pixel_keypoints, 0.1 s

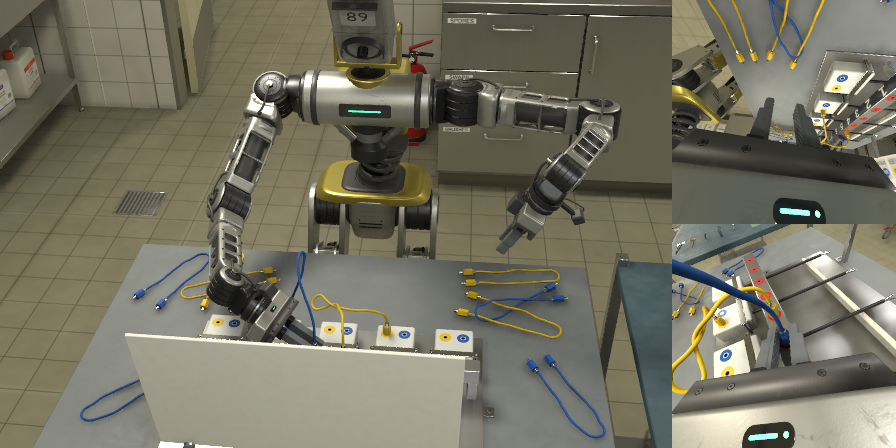R -42 238 1653, 83 55 -3, -38 53 -76, 15. L 346 37 1746, -42 64 64, -32 56 -77, 28. Base. Camera 1240, -4 -82 -57

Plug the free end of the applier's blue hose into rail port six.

R427632500479678497475688503 L700469499664536499668516499 B500500500
